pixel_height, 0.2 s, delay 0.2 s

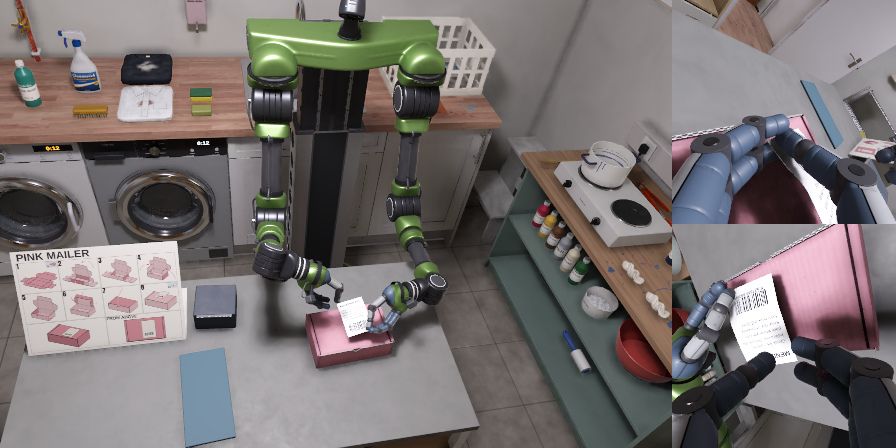R 98 1180 886, 50 86 0, -86 50 -2, 13, tips 0 -16 146, 12 14 147, -12 15 146. L 217 1236 843, -65 31 -69, -66 -68 32, 0, tips 0 2 144, 12 -5 146, -12 -5 146. Base. Camera 1354, 7 70 71, 100 -9 0

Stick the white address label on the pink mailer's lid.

R350298163501497502499t500500500i500500500m500500501 L370328106500504500501t500492496i500506497m500506497 B500500500
